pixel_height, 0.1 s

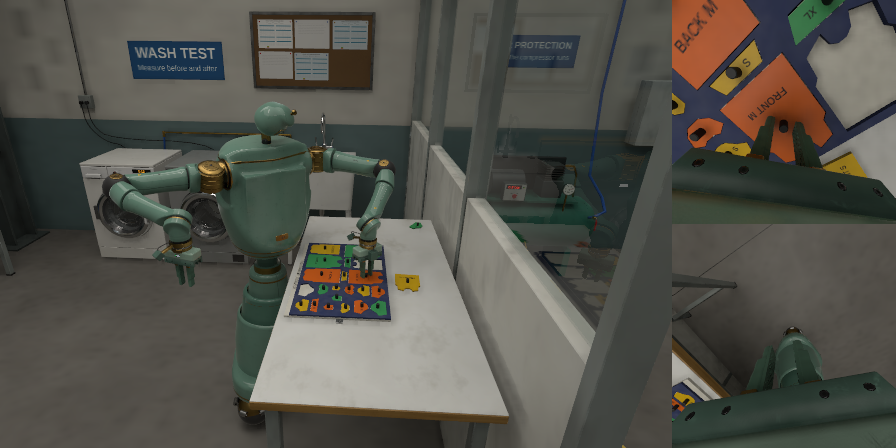R -484 703 1175, 0 100 0, -95 0 32, 26. L 128 805 1418, 0 100 -1, 83 0 56, 26. Base. Camera 827, 0 39 92, 100 -1 0

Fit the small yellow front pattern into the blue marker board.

R186280124 L366269036 B500500500
